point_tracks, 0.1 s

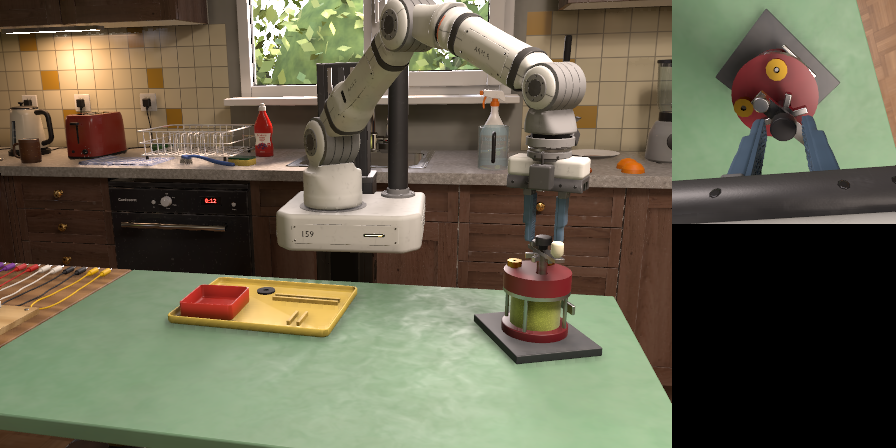R 322 16 980, 2 97 25, 83 12 -54, 33. Base. Camera 438, -2 -97 -24
0: (548.0, 156.3, 0.951)
1: (526.1, 231.3, 0.994)
2: (560.6, 235.6, 0.966)
base: (0.000, 0.000, 0.000)

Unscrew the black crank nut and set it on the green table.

0: (548.3, 155.7, 0.951)
1: (531.3, 229.3, 1.003)
2: (555.8, 236.9, 0.957)
